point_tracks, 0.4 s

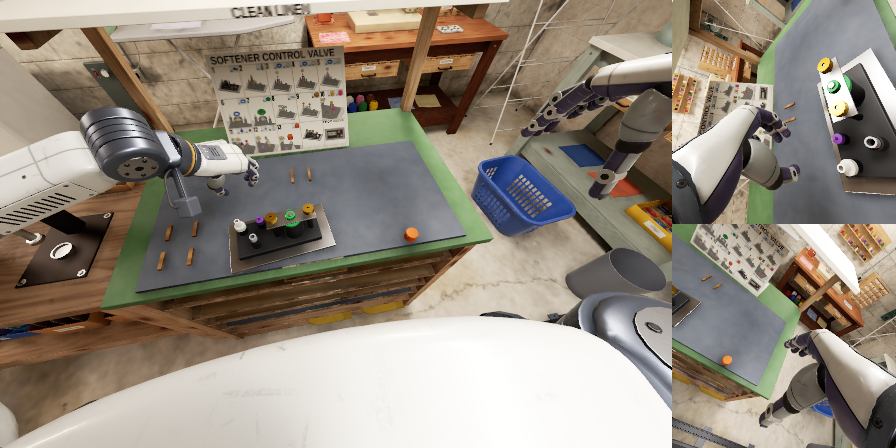R 293 -88 288, 0 55 84, -19 -82 54, 96, tips 15 -12 123, 21 106 124, 4 106 125, -13 107 122, -28 104 102. L -225 -88 509, -22 29 93, -79 52 -34, 42, tips 15 -18 124, 24 -76 125, 6 -76 125, -10 -40 66, -21 -39 60. Base. Head -11 57. Camera 1388, 0 -55 -84
0: (684.8, 39.6, 0.188)
1: (600.1, 187.6, 0.257)
2: (532.9, 127.6, 0.320)
3: (0.015, -0.012, 0.123)
4: (0.021, 0.106, 0.124)
5: (0.004, 0.106, 0.125)
6: (-0.013, 0.107, 0.122)
7: (-0.028, 0.104, 0.102)
10: (222.9, 154.2, 0.397)
11: (223.0, 190.9, 0.498)
12: (248.7, 178.3, 0.520)
13: (0.015, -0.018, 0.124)
14: (0.024, -0.076, 0.125)
15: (0.006, -0.076, 0.125)
16: (-0.010, -0.040, 0.066)
17: (-0.021, -0.039, 0.060)
base: (0.000, 0.000, 0.000)
head: (-0.192, 0.994)

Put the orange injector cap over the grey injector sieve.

0: (685.6, 39.7, 0.188)
1: (600.4, 187.8, 0.257)
2: (533.3, 127.7, 0.319)
10: (284.0, 156.5, 0.378)
11: (274.1, 190.3, 0.486)
12: (301.6, 181.3, 0.500)
13: (0.015, -0.017, 0.124)
14: (0.024, -0.076, 0.126)
15: (0.007, -0.076, 0.125)
16: (-0.010, -0.040, 0.065)
head: (-0.190, 0.994)
